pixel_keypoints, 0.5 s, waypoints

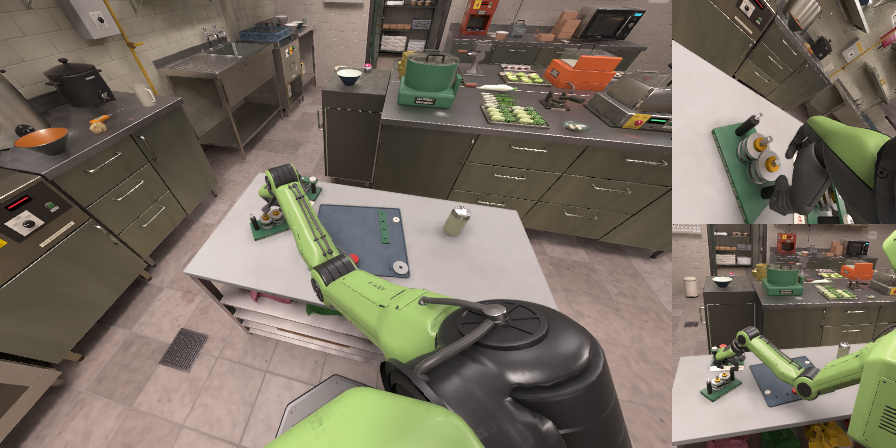R -199 -55 774, 14 49 86, -79 -46 40, 16, tips 17 25 107, 17 69 108, 6 43 74, -10 41 66. Head -28 49. Camera 633, 0 -66 -75

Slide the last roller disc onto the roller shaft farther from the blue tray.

R459460421478503413465487441t500479518i498521517m500500500r500500500
